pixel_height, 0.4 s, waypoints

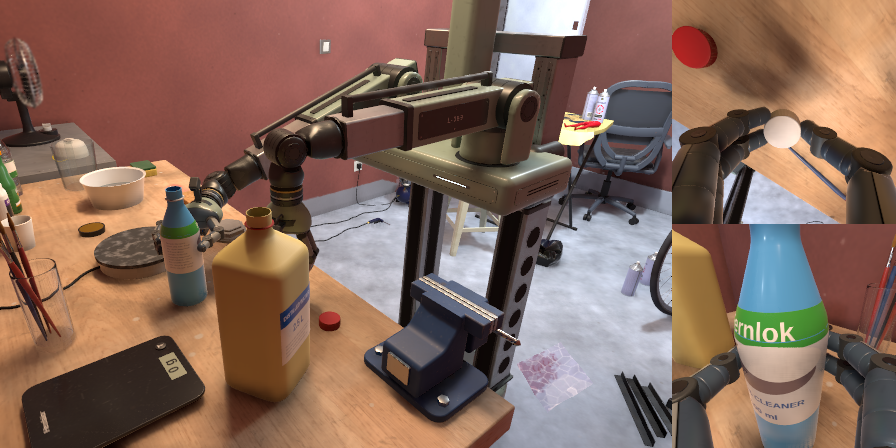R -287 406 751, -7 11 -99, -100 0 7, 61, tips 0 -41 145, 12 38 146, -12 38 146. L -85 462 757, 0 100 0, -97 0 23, 25, tips 0 22 145, 12 -20 146, -12 -21 146. Camera 529, 1 43 90, 100 -1 0

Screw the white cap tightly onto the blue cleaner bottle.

R202225155500500500485t500524495i500478496m500478496 L294217172500481499484t500477491i500518494m500517493
